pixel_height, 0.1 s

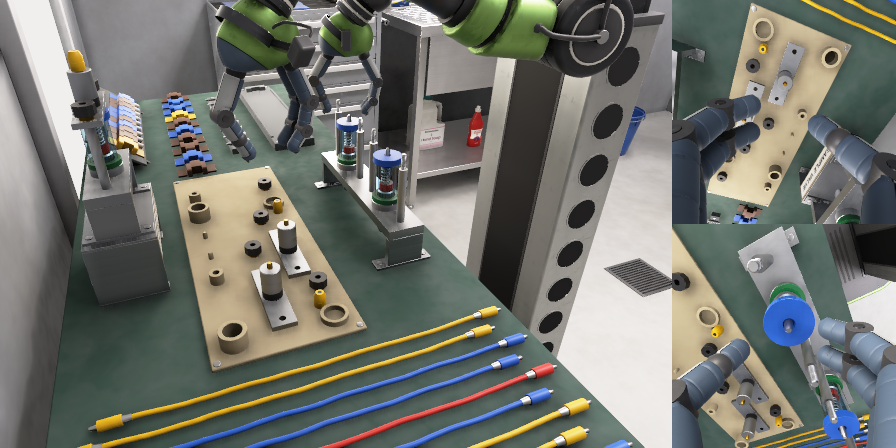R 14 290 867, 0 100 -1, 100 0 0, 51, tips 0 -35 145, 12 34 147, -12 33 146. L -81 224 541, 1 100 0, -81 1 -58, 36, tips 0 27 145, 12 -26 147, -12 -26 146. Base. Camera 478, -1 53 85, 100 2 0

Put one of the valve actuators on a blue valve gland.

R333101205500503500490t500506500i500494500m500495500 L261150245499500501499t500500500i500501500m500500500 B500500500
